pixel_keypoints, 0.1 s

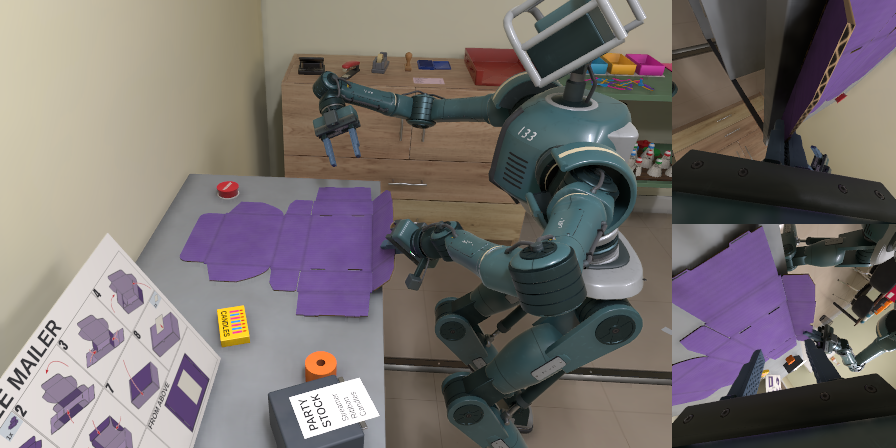R 22 -169 1400, 22 93 -30, 90 -31 -30, 56. L 115 49 1221, -48 8 87, -72 -61 -34, 3. Base. Camera 739, 1 -84 -54

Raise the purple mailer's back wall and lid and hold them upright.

R494346510492411499519391497 L580517493551526500557531497 B500500500
